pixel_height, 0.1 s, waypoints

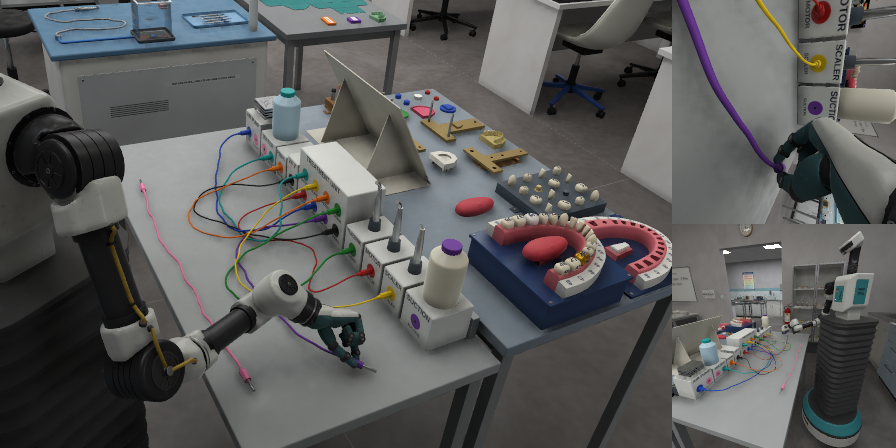R 126 995 964, 50 70 -51, 68 4 73, 0, tips 8 38 123, 22 57 126, 7 44 63, -10 42 56, -22 42 51. Base. Camera 1022, 5 57 82, 100 -9 0

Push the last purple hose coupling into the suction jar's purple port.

R371347045488452507500t504508498i496490496m500500500r500501499l501500501 B500500500
